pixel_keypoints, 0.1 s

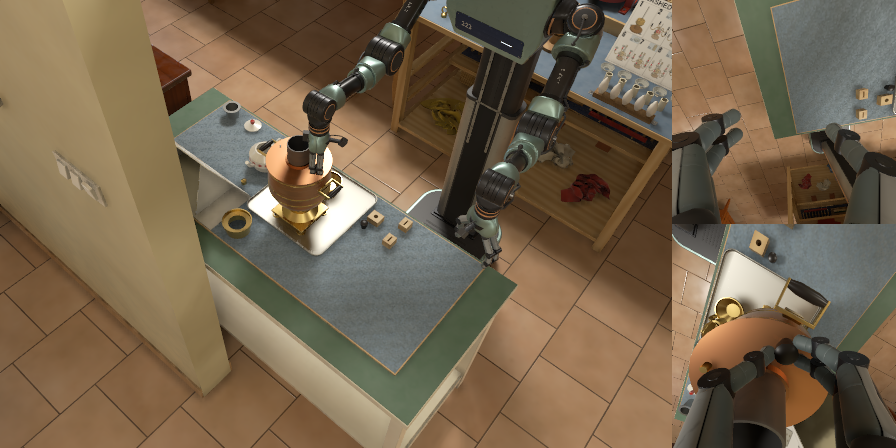R -53 -175 1834, -3 61 79, -16 78 -60, 18, tips 0 -17 145, 12 18 146, -12 17 146. L 356 60 1584, -4 61 79, -57 -66 49, 92, tips 0 55 145, 12 -55 146, -12 -54 147. Base. Camera 1664, 4 -61 -80

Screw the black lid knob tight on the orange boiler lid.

R482369500485408497480415503t500506498i500494498m500495499 L646490500622513499649553501t500500500i500500500m500499500 B500500500
